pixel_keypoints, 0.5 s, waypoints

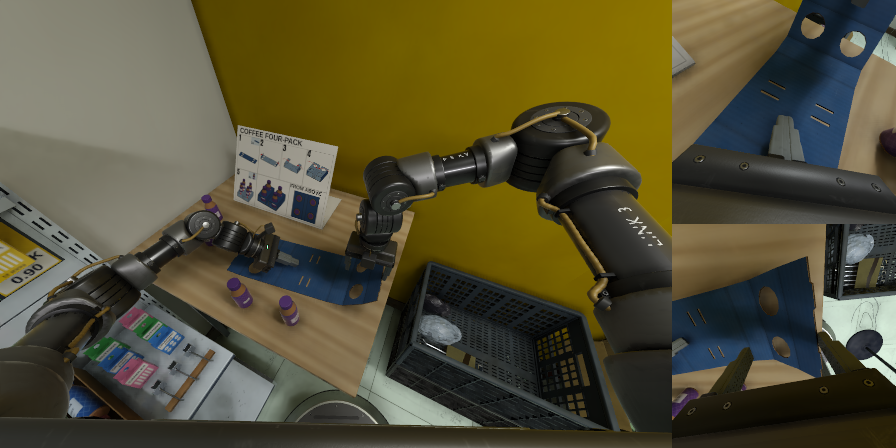R 82 125 606, -3 68 74, 95 24 -18, 91. L -135 125 725, 77 42 47, 1 74 -68, 0. Base. Head 1 47. Camera 630, 0 -69 -73

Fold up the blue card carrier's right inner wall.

R550545535525574528559590533 L424537509457565505458553514
